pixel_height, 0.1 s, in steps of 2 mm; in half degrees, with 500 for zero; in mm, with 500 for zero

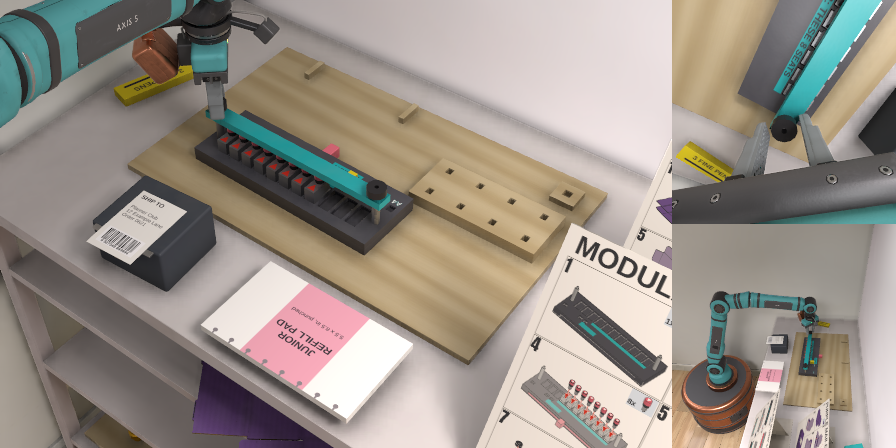R -181 899 1144, 0 100 1, 7 1 -100, 36. Camera 1820, -1 71 70, 100 1 0

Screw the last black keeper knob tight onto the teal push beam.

R216100461499478500500
